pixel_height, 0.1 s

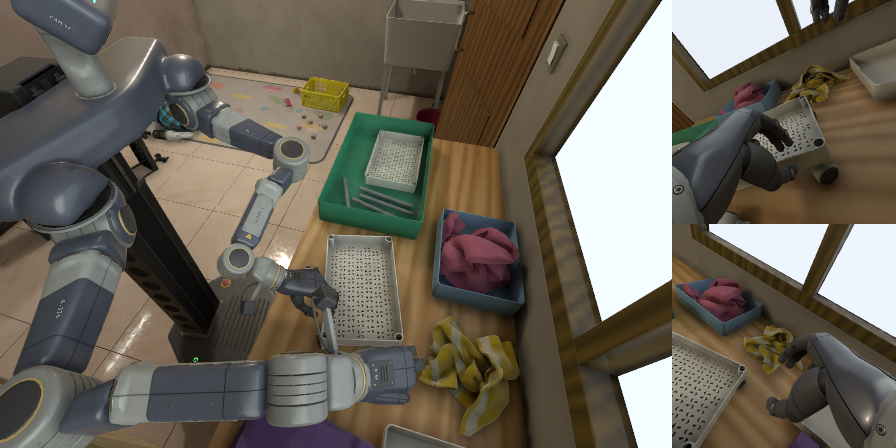R 89 561 167, 8 94 33, 100 -9 1, 52, tips 15 13 124, 24 80 125, 7 80 125, -10 40 66, -21 39 60. L -27 698 315, 35 91 -20, -94 33 -12, 24, tips 15 -27 124, 24 -66 126, 7 -67 125, -10 -40 66, -21 -39 59. Base. Camera 788, 1 76 64, 100 -1 0

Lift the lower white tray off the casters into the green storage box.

R383357227500500500501t500499500i499500500m500500500r500500500l500500500 L321313073500500500491t500495500i500506500m500505500r500500500l500500500 B500500500
